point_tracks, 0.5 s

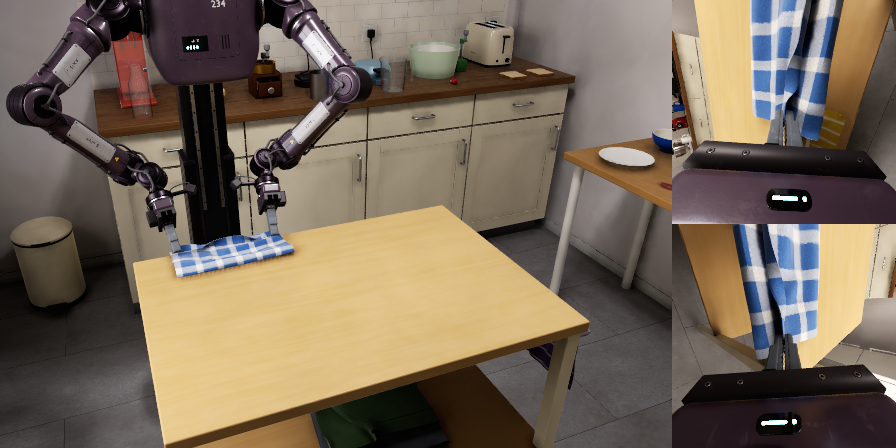R -409 63 1499, 37 90 -24, 25 -34 -90, 2. L -168 22 1577, 17 93 -32, -25 35 90, 2. Base. Camera 1597, 0 -88 -47
0: (161.2, 205.9, 1.528)
1: (175.3, 248.9, 1.509)
2: (175.3, 246.2, 1.489)
10: (266.7, 190.4, 1.615)
11: (272.2, 232.5, 1.587)
12: (273.5, 229.6, 1.567)
base: (0.000, 0.000, 0.000)

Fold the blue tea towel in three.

0: (160.8, 203.5, 1.526)
1: (174.6, 248.2, 1.520)
2: (174.9, 242.1, 1.474)
10: (266.4, 187.5, 1.611)
11: (271.3, 231.4, 1.597)
12: (274.3, 225.0, 1.551)
